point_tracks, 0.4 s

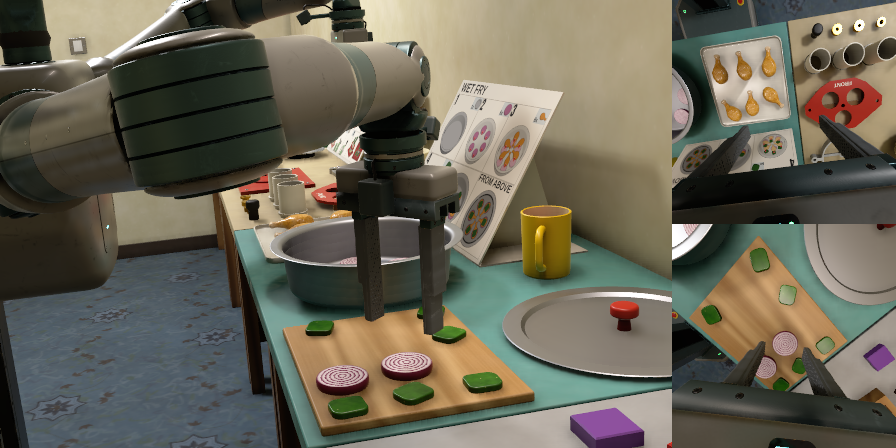R 74 100 885, 7 97 25, 76 10 -64, 69. L 36 -218 1597, 7 97 24, -20 -22 96, 128. Base. Camera 391, -7 -97 -24
0: (395.7, 207.9, 0.855)
1: (370.2, 306.6, 0.913)
2: (435.6, 320.8, 0.856)
10: (348.8, 52.4, 1.569)
11: (345.1, 110.5, 1.668)
12: (361.4, 117.2, 1.527)
base: (0.000, 0.000, 0.000)

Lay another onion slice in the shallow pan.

0: (396.3, 216.6, 0.855)
1: (371.0, 315.3, 0.912)
2: (436.6, 329.5, 0.855)
10: (348.9, 52.5, 1.570)
11: (345.2, 110.6, 1.669)
12: (361.5, 117.3, 1.527)
